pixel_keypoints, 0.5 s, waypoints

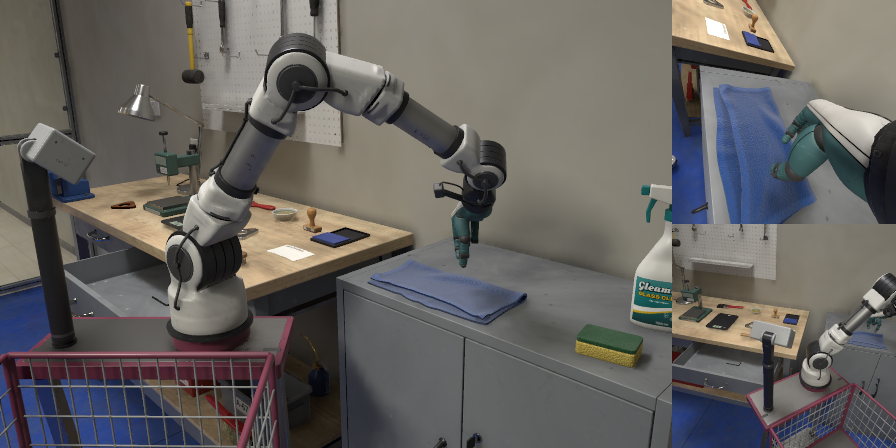R 261 68 1226, 0 97 24, 4 -24 97, 22, tips 15 21 125, 15 72 125, 6 43 74, -10 40 66. Camera 684, -3 -96 -28

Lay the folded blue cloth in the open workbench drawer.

R653471462657561466646554460t500500500i500500501m500500500r500500500
